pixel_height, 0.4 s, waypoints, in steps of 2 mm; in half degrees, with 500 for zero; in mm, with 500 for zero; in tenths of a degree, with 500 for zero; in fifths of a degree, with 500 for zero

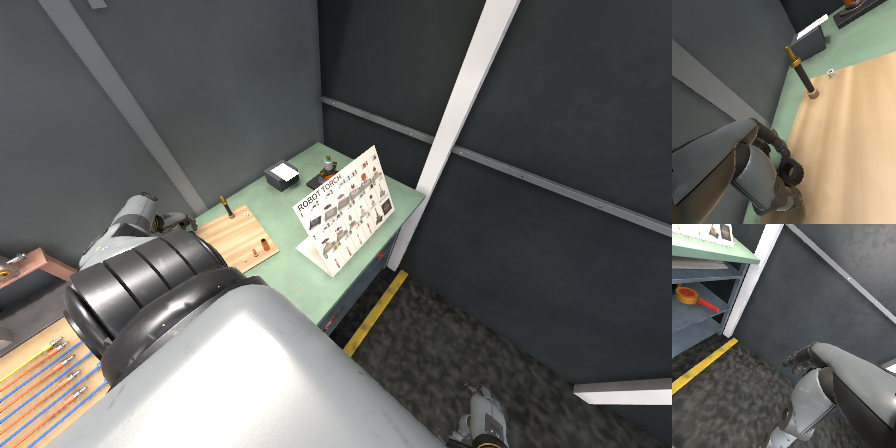R 308 710 -19, 0 100 1, 64 -1 77, 96, tips 17 -13 122, 29 106 123, 6 107 125, -18 107 121. L -580 713 516, -1 100 0, -12 0 -99, 27, tips 17 -17 124, 26 -76 125, 6 -44 75, -13 -40 67. Base. Head 40 52. Camera 1545, 0 78 62, 100 0 0

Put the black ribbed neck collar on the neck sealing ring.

R462411417t500500500i500500500m500500500r500500500 L187233416500500500491t500494500i500507500m500500501r500500501 B500500500
